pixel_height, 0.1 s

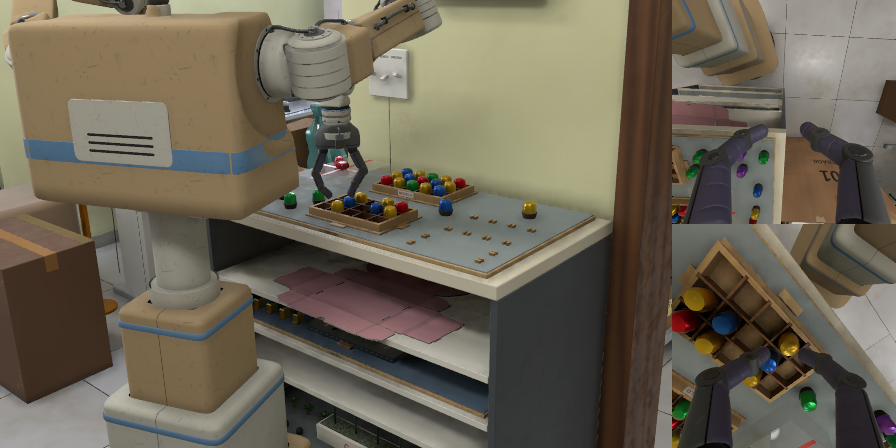R -13 478 1610, 0 100 0, -100 0 -2, 30, tips 0 -23 146, 0 23 146. L -410 365 1727, 0 100 0, -78 0 63, 35, tips 0 26 147, 0 -25 146. Base. Camera 550, -1 32 95, 100 4 0

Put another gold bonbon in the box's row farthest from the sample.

R357188076501500500499t500500500i500499500 L156133185500500500499t500500500i500500501
